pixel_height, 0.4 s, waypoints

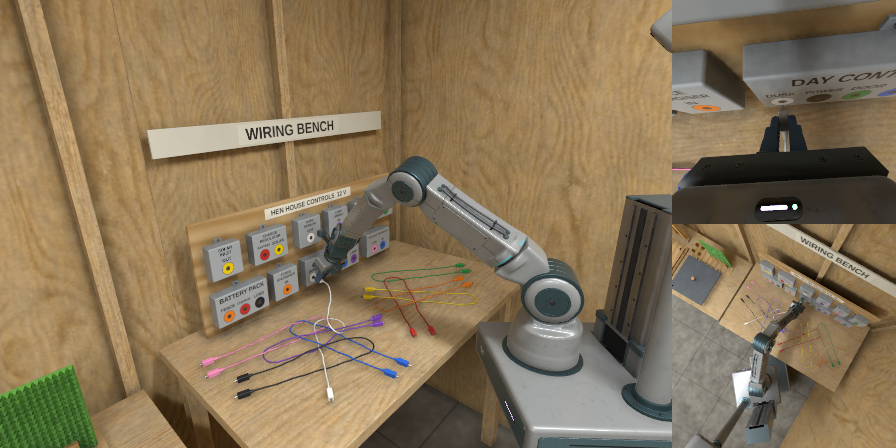R -84 581 1186, -41 82 41, 71 1 71, 12. Base. Camera 658, -2 31 95, 100 5 0

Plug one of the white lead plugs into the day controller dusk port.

R317276077500500500488 B500500500
